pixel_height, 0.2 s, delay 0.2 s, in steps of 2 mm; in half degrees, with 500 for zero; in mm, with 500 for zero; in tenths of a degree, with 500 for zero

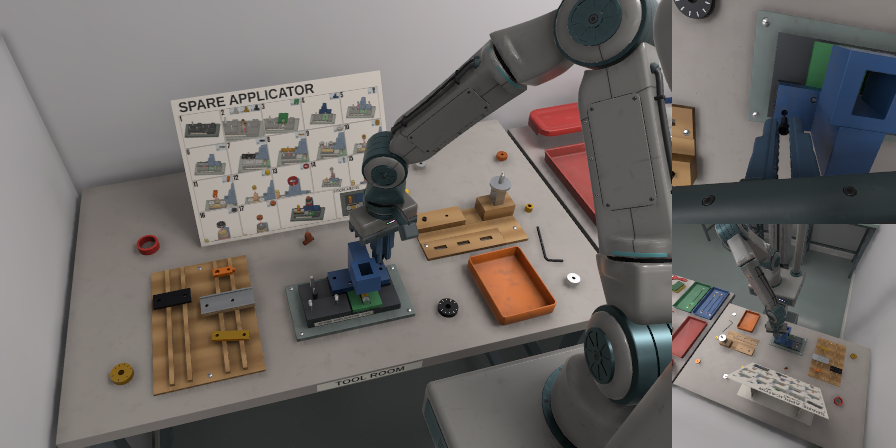R 67 789 683, 0 100 0, -88 1 -47, 9. Base. Camera 1677, -2 72 69, 100 2 0

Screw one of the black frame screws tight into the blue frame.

R380255441500499500491
